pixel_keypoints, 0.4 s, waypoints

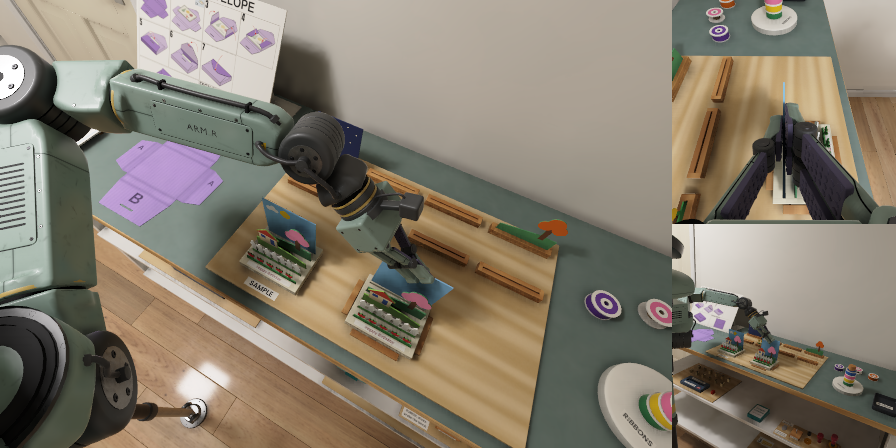R 126 72 482, 63 68 39, -48 73 -49, 1. Base. Camera 583, 6 -53 -84

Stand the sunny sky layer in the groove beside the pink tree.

R534493512581565509577578514
